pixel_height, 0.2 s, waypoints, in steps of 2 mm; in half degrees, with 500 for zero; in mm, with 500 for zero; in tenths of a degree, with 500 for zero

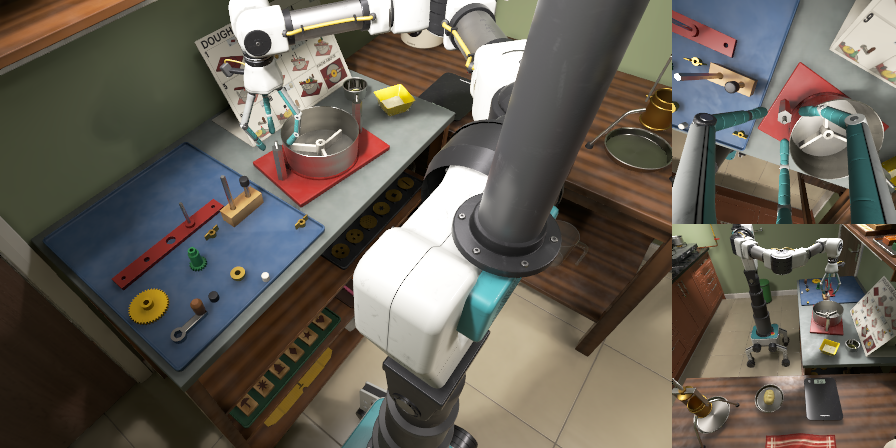R -176 691 825, 0 100 0, 72 0 69, 57, tips 0 -35 199, 30 15 199, -30 18 199. Base. Camera 1677, -4 78 63, 100 5 0

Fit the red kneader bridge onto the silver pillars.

R262130503500487500516t500493500i507505500m493503500 B500500500
